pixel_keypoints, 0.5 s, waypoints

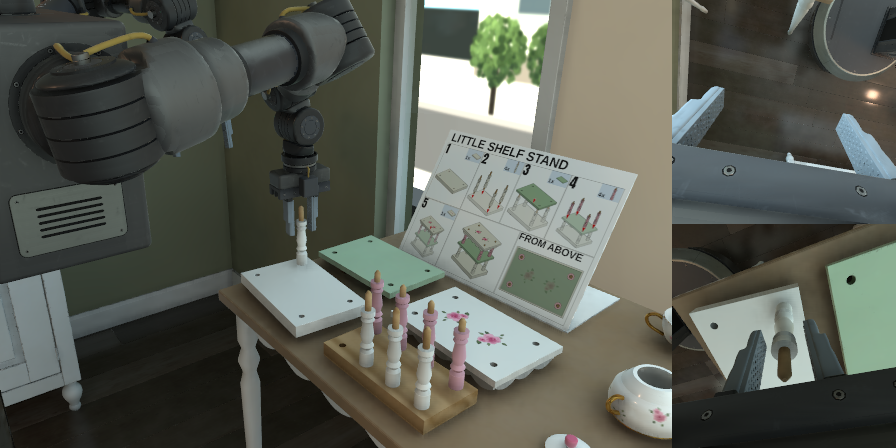R -70 5 1168, 0 92 38, 85 -20 48, 38. L -284 -165 1241, 12 97 23, -80 23 -56, 110. Base. Camera 567, 1 -92 -38

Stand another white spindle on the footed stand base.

R474394429460491429489482434 L357298500 B500500500
